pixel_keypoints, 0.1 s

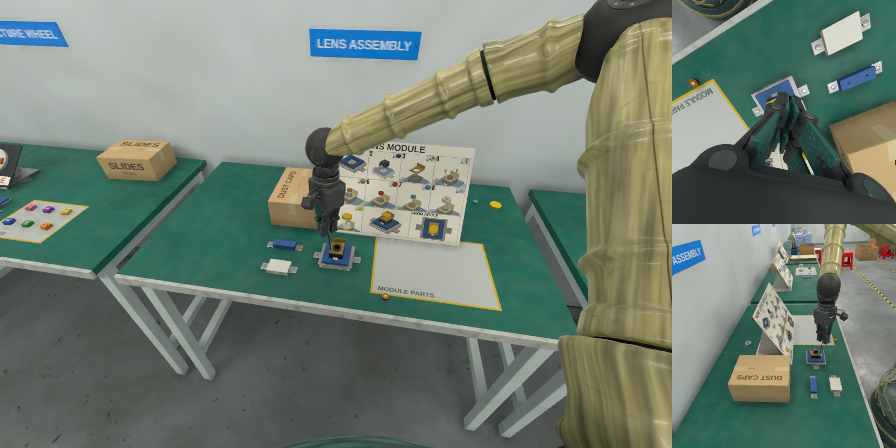R -23 10 795, 0 76 65, -62 -51 59, 2. Base. Camera 667, 0 -76 -65

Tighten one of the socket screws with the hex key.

R489447508490505508489500504
